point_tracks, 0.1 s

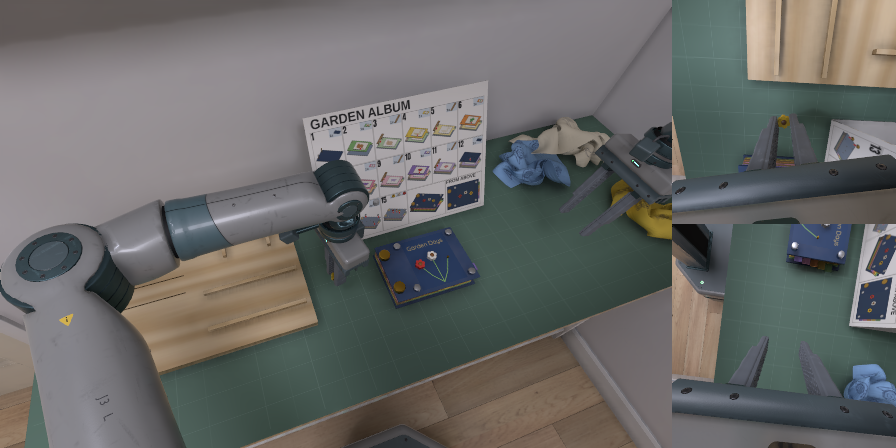R 492 -11 728, -25 62 74, -32 -78 54, 50. L 1 101 728, -1 58 82, -50 -71 49, 19. Base. Camera 1522, 1 -57 -82
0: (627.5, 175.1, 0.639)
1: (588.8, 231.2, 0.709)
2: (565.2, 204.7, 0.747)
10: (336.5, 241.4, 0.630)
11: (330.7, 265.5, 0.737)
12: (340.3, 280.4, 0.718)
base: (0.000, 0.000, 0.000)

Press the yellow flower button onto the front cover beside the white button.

0: (627.7, 174.8, 0.639)
1: (588.8, 230.9, 0.709)
2: (565.3, 204.4, 0.746)
10: (380.0, 232.2, 0.636)
11: (371.4, 260.6, 0.739)
12: (376.2, 268.4, 0.729)
